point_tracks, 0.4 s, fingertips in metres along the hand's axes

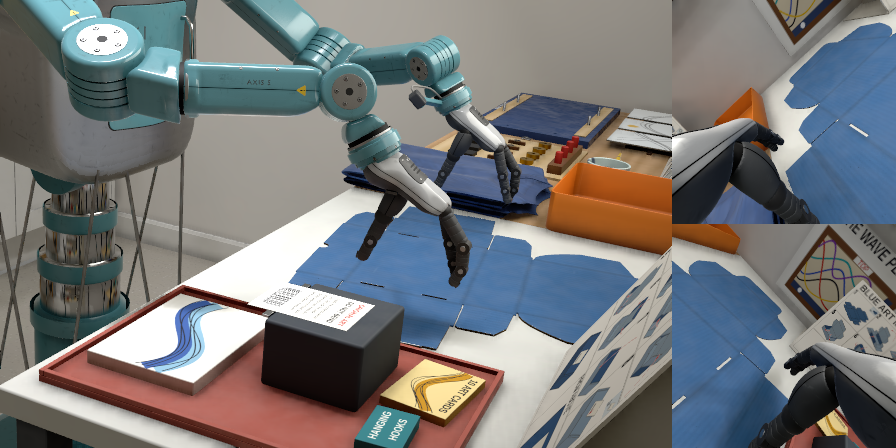R 91 47 1132, -13 93 33, 95 21 -24, 96, tips 15 -12 123, 21 106 124, 4 106 125. L 230 -59 1537, -12 93 33, -95 -21 23, 96, tips 15 12 123, 21 -106 124, 4 -106 125. Base. Camera 1281, 9 -94 -32
0: (424.2, 168.0, 1.092)
1: (363.6, 250.7, 1.145)
2: (454.9, 271.8, 1.118)
3 thumb: (0.015, -0.012, 0.123)
4 index: (0.021, 0.106, 0.124)
5 middle: (0.004, 0.106, 0.125)
10: (485.4, 117.5, 1.497)
11: (438.6, 180.5, 1.550)
12: (507.0, 194.4, 1.523)
13 thumb: (0.015, 0.012, 0.123)
14 index: (0.021, -0.106, 0.124)
15 middle: (0.004, -0.106, 0.125)
base: (0.000, 0.000, 0.000)

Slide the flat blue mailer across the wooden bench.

0: (430.2, 189.7, 1.072)
1: (368.8, 273.4, 1.126)
2: (462.0, 294.7, 1.098)
10: (485.2, 117.4, 1.497)
11: (438.7, 180.7, 1.550)
12: (507.3, 194.3, 1.523)
